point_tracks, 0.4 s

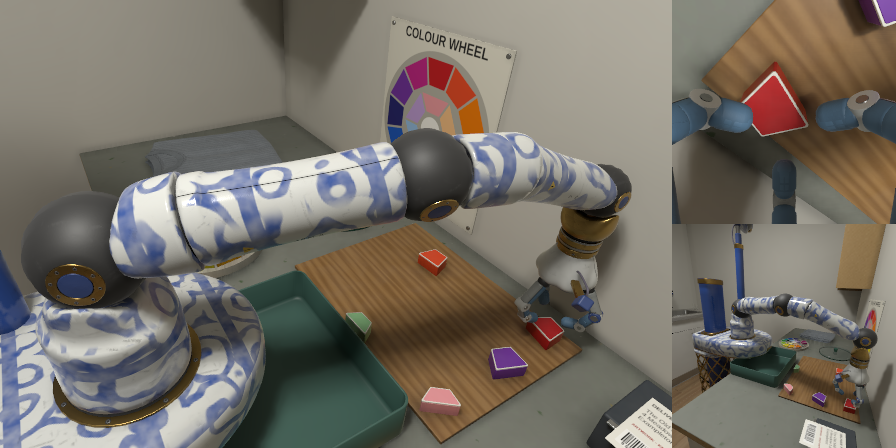R 364 159 779, -4 82 57, -76 -40 52, 47, tips 0 -31 132, 27 16 133, -27 16 133. Base. Camera 614, 3 -83 -56
0: (568.4, 261.3, 0.711)
1: (565.1, 324.9, 0.762)
2: (526.4, 305.5, 0.797)
3: (0.000, -0.031, 0.132)
4: (0.027, 0.016, 0.133)
5: (-0.027, 0.016, 0.133)
base: (0.000, 0.000, 0.000)

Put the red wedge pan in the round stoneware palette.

0: (574.6, 265.8, 0.714)
1: (571.7, 329.3, 0.764)
2: (532.7, 309.9, 0.799)
